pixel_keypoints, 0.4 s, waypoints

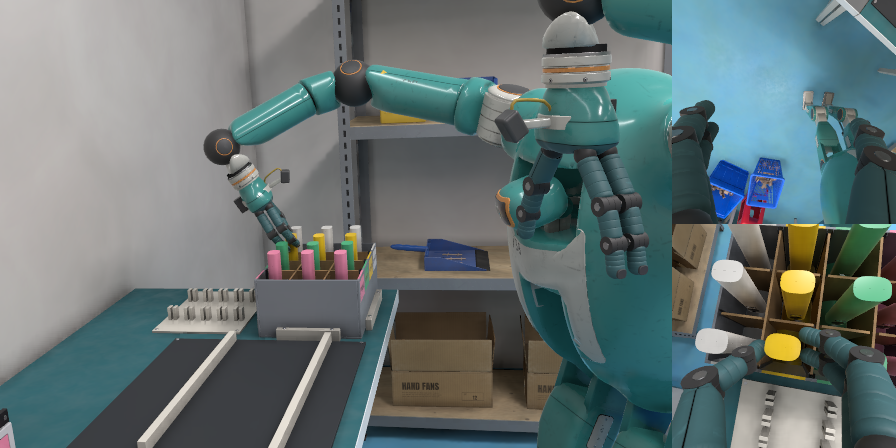R -96 33 1452, 56 79 25, 3 28 -96, 31, tips 0 -25 146, 12 22 147, -12 23 147. L 227 16 676, 5 97 23, -34 -20 92, 126, tips 0 75 145, 12 -74 147, -12 -74 147. Base. Camera 497, -5 -97 -23

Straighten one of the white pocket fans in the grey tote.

R418435496452499499452511494t500496500i500505500m500504500 L736336500 B500500500
